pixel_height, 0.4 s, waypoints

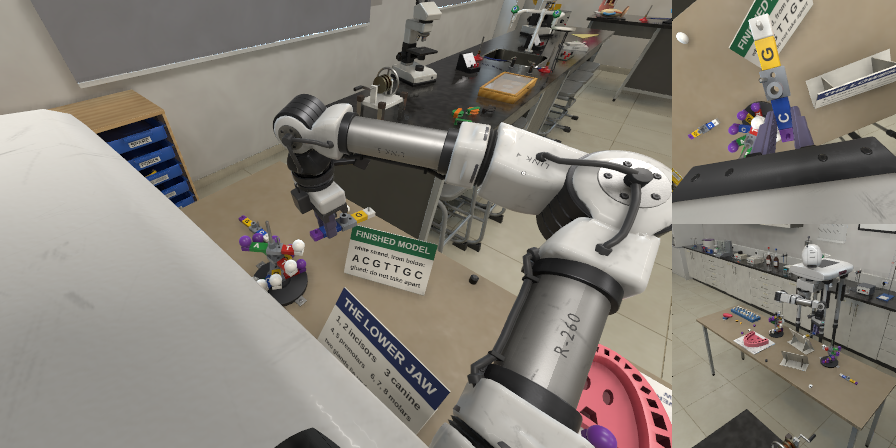R -17 403 424, 14 99 9, 52 0 -85, 21. Base. Head 44 43. Camera 662, 0 68 73, 100 0 0

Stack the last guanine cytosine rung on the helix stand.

R252207264500504500480 B500500500
